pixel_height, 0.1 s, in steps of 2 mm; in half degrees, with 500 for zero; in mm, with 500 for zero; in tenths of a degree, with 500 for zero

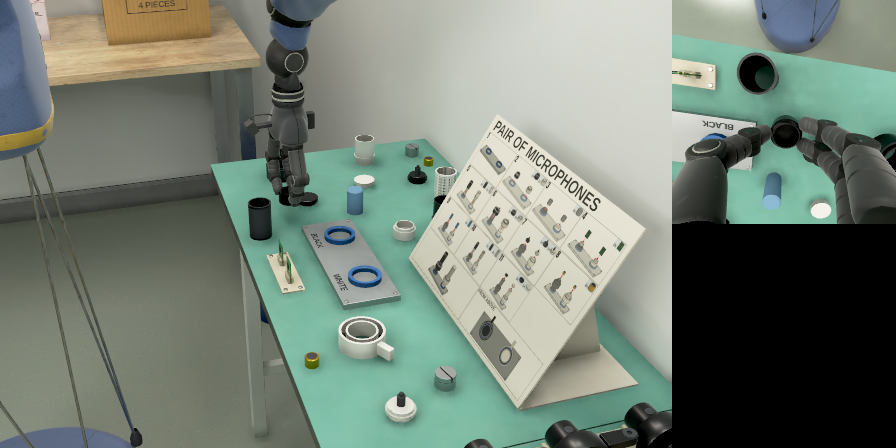R -91 707 1430, -1 100 0, -37 -1 93, 34, tips 0 -28 176, 15 28 178, -15 28 178. Base. Camera 1576, 0 48 88, 100 0 0

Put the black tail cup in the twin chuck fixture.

R309195438500500500485t500508498i500493498m500493498 B500500500
